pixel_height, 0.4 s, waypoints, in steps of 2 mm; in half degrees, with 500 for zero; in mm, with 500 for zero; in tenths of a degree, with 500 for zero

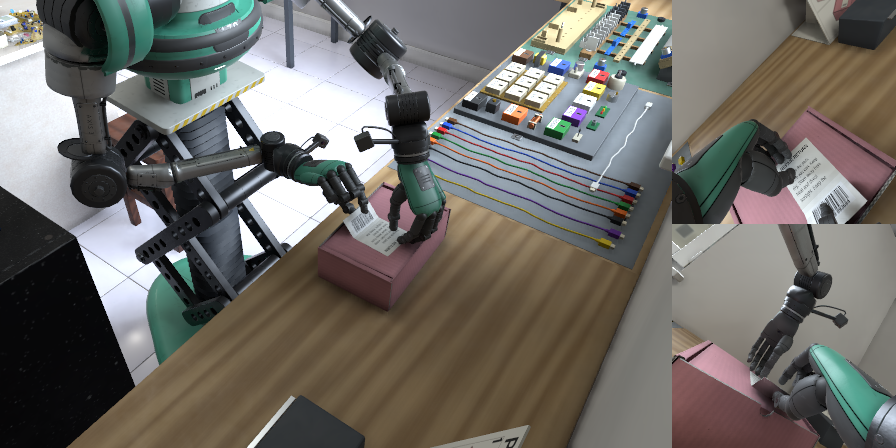R 56 671 789, 57 58 -58, 45 -81 -38, 4, tips 15 33 124, 16 60 125, 6 44 74, -10 40 65, -21 40 59. L 128 680 743, -24 96 11, -58 -24 78, 13, tips 15 -32 124, 21 -61 125, 4 -61 125, -12 -61 122, -28 -63 109. Base. Camera 1535, 1 67 75, 100 -2 0

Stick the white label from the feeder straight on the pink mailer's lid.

R357211429503500503496t500504500i500496501m499500501r500500501l500500501 L398232424501500501504t500499500i500500500m500493504r500499500l500499500 B500500500
